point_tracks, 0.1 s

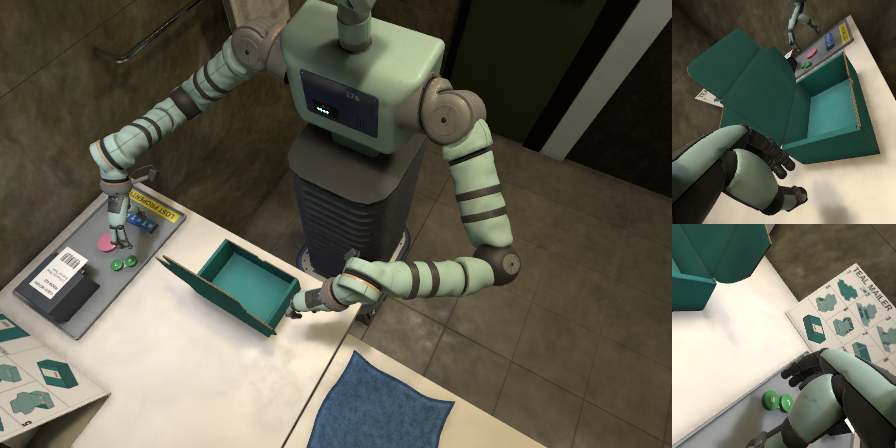R -500 17 970, 3 49 87, -24 85 -47, 71, tips 12 -2 104, 18 81 105, 3 81 105. L -64 187 842, -8 50 86, 99 -8 14, 20, tips 13 -23 105, 18 -55 106, 3 -56 105. Base. Camera 1757, -2 -49 -87
0: (108.4, 203.9, 0.865)
1: (142.9, 214.4, 0.991)
2: (125.4, 245.7, 0.948)
3: (0.012, -0.002, 0.104)
4: (0.018, 0.081, 0.105)
5: (0.003, 0.081, 0.105)
10: (306.5, 289.8, 0.738)
11: (314.8, 308.3, 0.844)
12: (296.3, 310.4, 0.839)
13: (0.013, -0.023, 0.105)
14: (0.018, -0.055, 0.106)
15: (0.003, -0.056, 0.105)
base: (0.000, 0.000, 0.000)

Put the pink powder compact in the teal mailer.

0: (90.4, 203.8, 0.879)
1: (127.7, 214.6, 1.004)
2: (106.7, 244.6, 0.962)
3: (0.013, -0.002, 0.104)
10: (306.5, 289.8, 0.738)
11: (314.9, 308.4, 0.845)
12: (296.3, 310.4, 0.839)
15: (0.003, -0.056, 0.106)
